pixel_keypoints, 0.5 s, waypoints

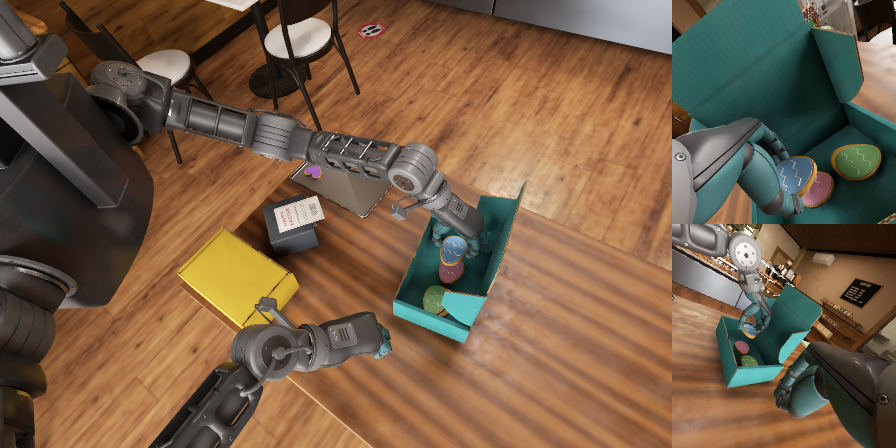R 58 204 679, 34 46 82, 89 -43 -13, 0, tips 14 42 123, 21 51 126, 4 50 125, -12 51 122. L 258 49 828, 16 56 81, -88 -29 38, 49, tips 16 -9 124, 21 -73 125, 4 -73 125, -12 -66 122. Base. Camera 839, -14 -56 -82

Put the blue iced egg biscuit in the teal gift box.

R511647500t501501500i500498499m500499500r500500500 L621513573604550561629562569t500491500i500504499m500504499 B500500500
